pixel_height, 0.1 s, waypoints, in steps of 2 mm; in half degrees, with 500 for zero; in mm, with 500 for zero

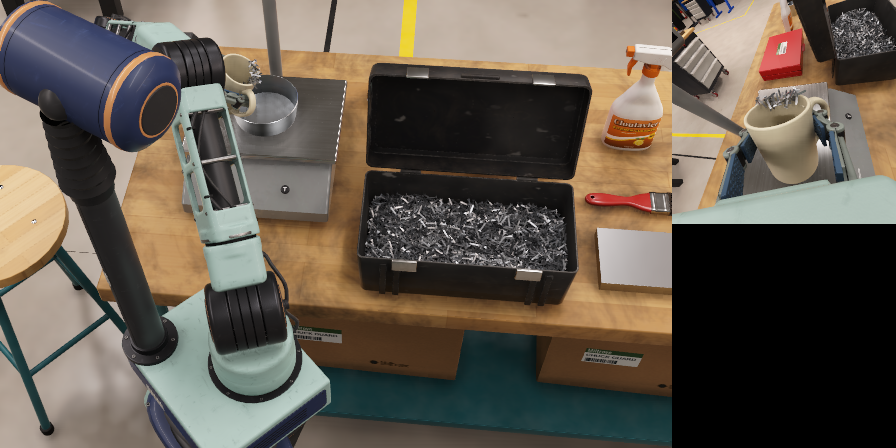R -209 1258 1259, 77 61 19, 18 9 -98, 73. Camera 2282, -2 81 59, 100 2 0

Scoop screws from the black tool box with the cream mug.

R234075511502499511490
